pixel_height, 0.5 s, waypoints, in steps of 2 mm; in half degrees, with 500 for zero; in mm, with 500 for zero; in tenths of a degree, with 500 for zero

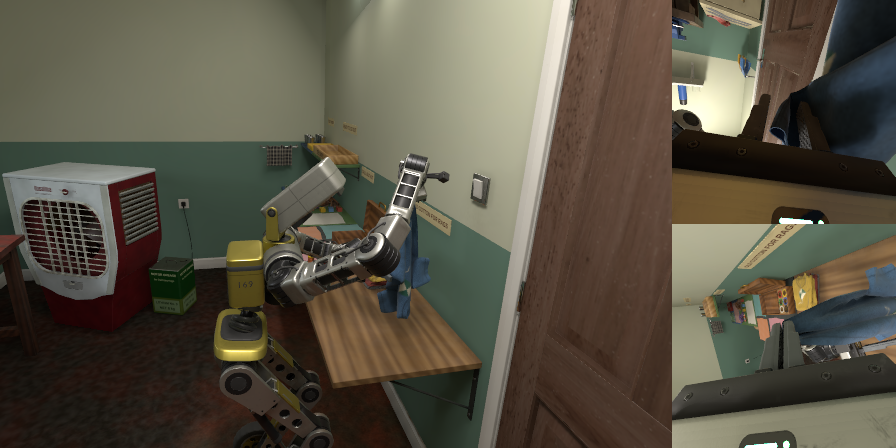R 250 308 1264, 14 59 80, 23 76 -61, 3. L 204 572 1225, 58 14 -80, 81 0 58, 34. Base. Camera 1570, 1 31 95, 100 -3 0

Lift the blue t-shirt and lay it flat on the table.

R411195631500500500497 L391273502500500500470 B500500500
